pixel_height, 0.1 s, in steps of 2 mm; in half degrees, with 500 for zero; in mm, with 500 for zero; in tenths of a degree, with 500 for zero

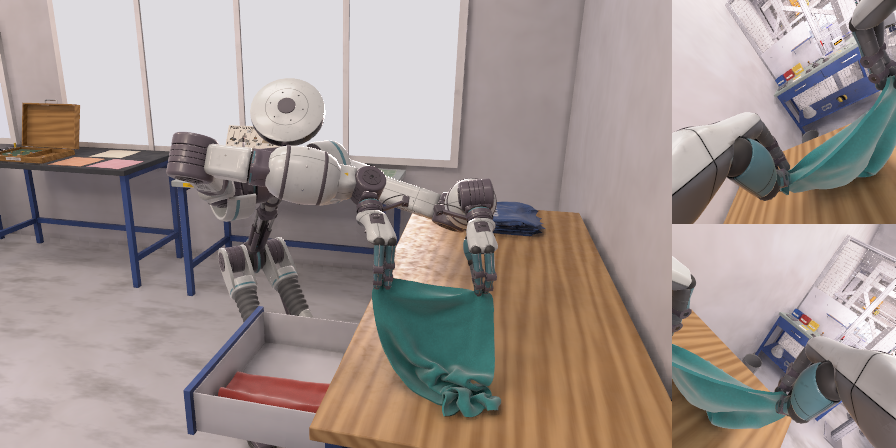R 111 535 1208, 1 97 -26, 7 -26 -96, 0, tips 19 46 154, 30 65 156, 5 65 155. L 342 562 1226, 1 97 -26, 0 26 97, 0, tips 19 -52 151, 25 -70 154, 6 -63 151. Base. Camera 1587, 0 31 95, 100 0 0

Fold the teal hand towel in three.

R383268540496496499500t507539483i499474488m502487493 L478273528496490500500t506473487i504522490m500504498 B500500500
